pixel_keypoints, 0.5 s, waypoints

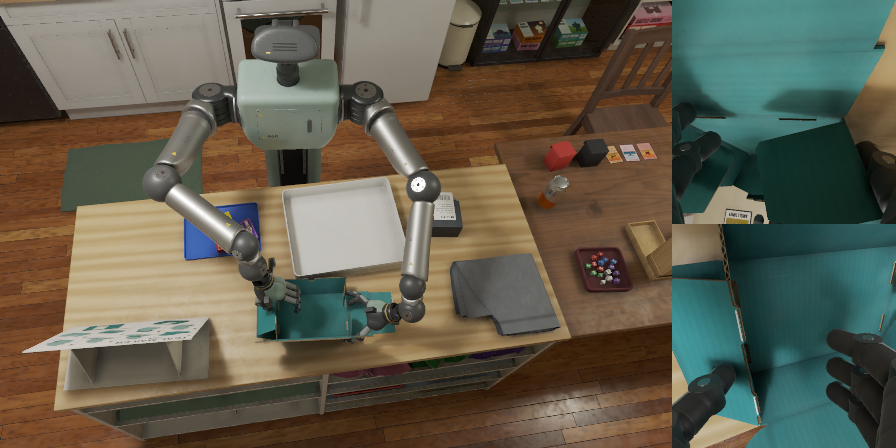R -161 246 1552, 27 56 78, 96 -19 -19, 70, tips 0 -47 145, 23 40 147, 0 40 147, -23 40 147. L 45 304 1616, -75 24 62, -12 87 -49, 102, tips 0 64 145, 23 -71 145, 0 -56 147, -23 -83 141. Base. Camera 1584, 4 -49 -87

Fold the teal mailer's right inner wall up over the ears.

R454592492438622492483614501t500469497i500522500m500522500r500522500 L543634503511666503515619500t500496501i500506502m500500500r500500500 B500500500
